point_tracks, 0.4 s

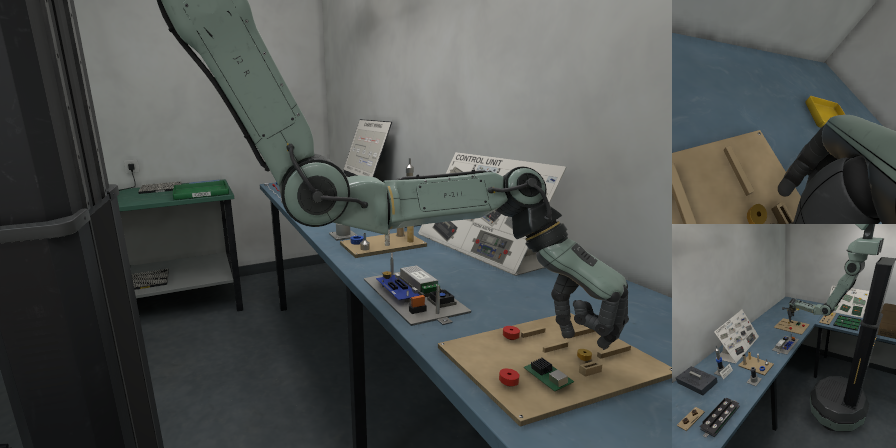R 416 182 725, 4 96 27, 75 15 -65, 18, tips 19 30 149, 20 82 150, 8 52 89, -13 49 79. Base. Camera 1255, -5 -96 -27
0: (594.3, 265.1, 0.692)
1: (572.7, 328.9, 0.737)
2: (598.6, 336.3, 0.712)
3: (0.019, 0.030, 0.149)
4: (0.020, 0.082, 0.150)
5: (0.008, 0.052, 0.089)
6: (-0.013, 0.049, 0.079)
base: (0.000, 0.000, 0.000)

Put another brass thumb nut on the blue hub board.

0: (593.1, 281.9, 0.706)
1: (572.1, 343.6, 0.751)
2: (597.5, 351.3, 0.726)
5: (0.008, 0.053, 0.090)
6: (-0.013, 0.049, 0.080)
